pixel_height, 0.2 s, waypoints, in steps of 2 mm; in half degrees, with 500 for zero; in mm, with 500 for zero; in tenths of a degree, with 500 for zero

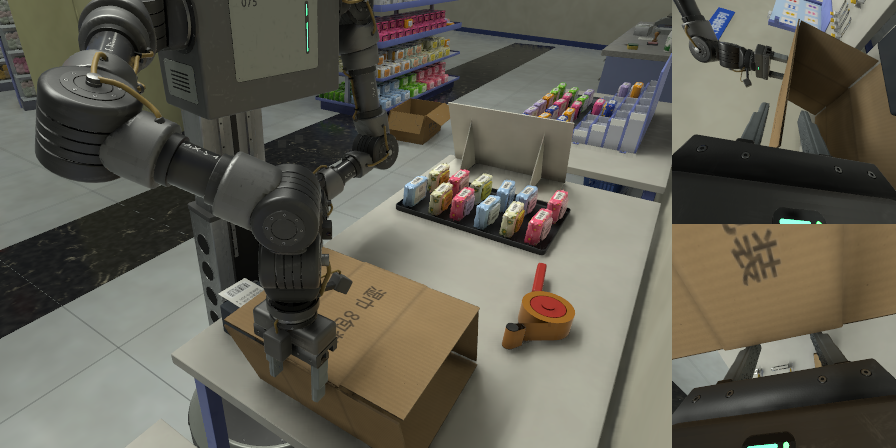R -56 535 483, 0 100 -1, 82 0 -58, 68. L -49 520 793, 3 -1 -100, 0 100 -1, 41. Base. Camera 1494, 0 49 87, 100 0 0

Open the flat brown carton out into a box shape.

R296378479500500500500 L309262487500500500460 B500500500
